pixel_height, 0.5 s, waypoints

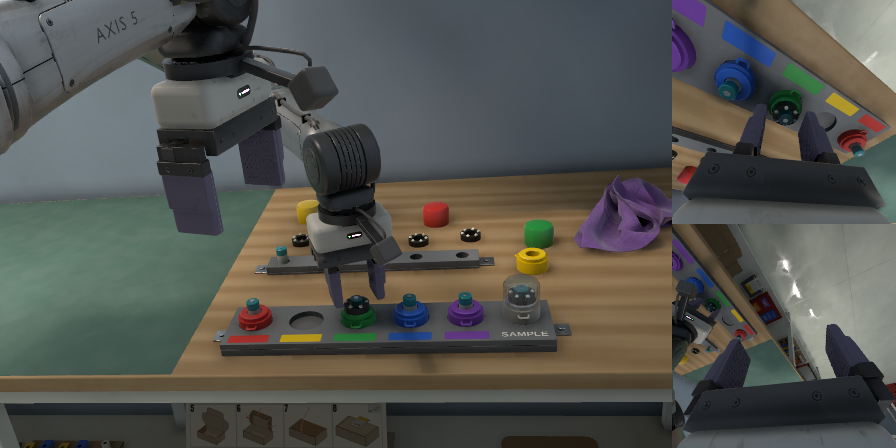R -110 208 553, 0 100 0, -41 0 -91, 94. L -23 438 780, 0 100 0, -97 0 -23, 42. Base. Camera 500, -5 41 91, 99 11 0

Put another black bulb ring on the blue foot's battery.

R232192292 L404216070500500500500
